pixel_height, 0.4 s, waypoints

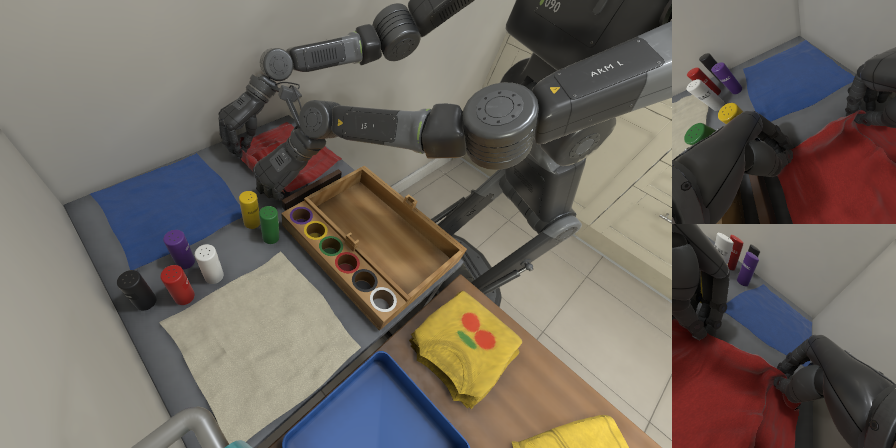R -192 579 676, -9 98 -15, -75 -17 -64, 0, tips 17 40 124, 23 51 126, 8 50 126, -13 47 122, -27 49 109. L -101 579 572, -9 94 34, 80 -14 58, 0, tips 17 -45 123, 22 -57 126, 4 -51 124, -12 -48 122, -28 -50 109. Base. Camera 608, 6 78 62, 100 -8 0

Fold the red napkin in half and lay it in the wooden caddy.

R237151028500499501501t503531483i497481491m497489494r500500500l500500500 L269182030500500500500t499491496i499510496m500502499r500499500l500500500 B500499500
